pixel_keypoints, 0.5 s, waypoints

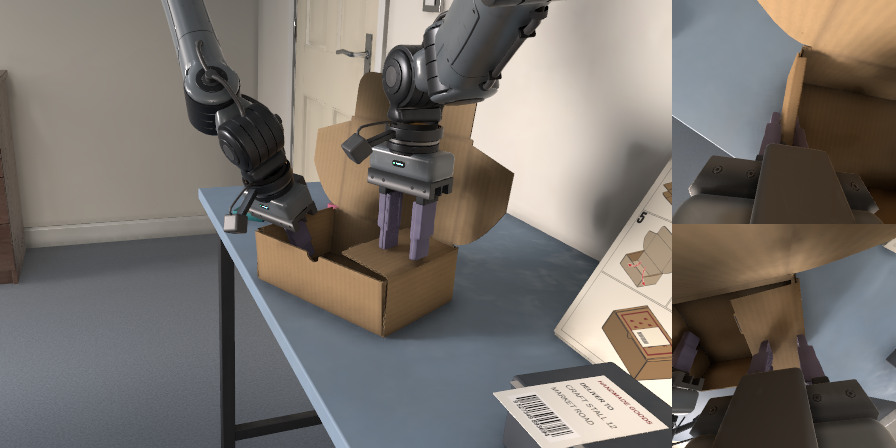R 86 24 800, -5 94 33, 73 26 -63, 37. L -55 39 954, 27 74 62, 74 26 -63, 13. Base. Camera 382, 5 -94 -33

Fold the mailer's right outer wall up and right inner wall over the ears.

R573421485546537514603568489 L436451499470544502457536498 B500500500
